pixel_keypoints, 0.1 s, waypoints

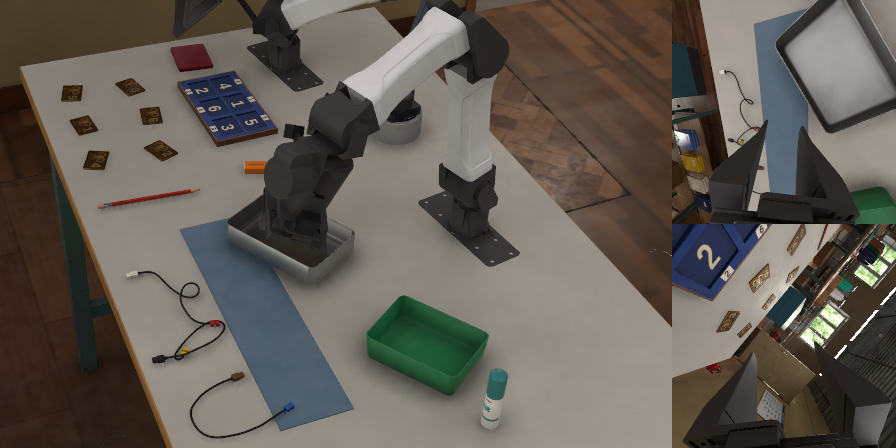R -285 -368 2091, -70 64 -31, 37 -5 -93, 75. L -90 3 1672, -44 65 62, 89 25 37, 41. Camera 1170, 4 -78 -63

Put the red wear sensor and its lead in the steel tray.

L434428503420528493390506505
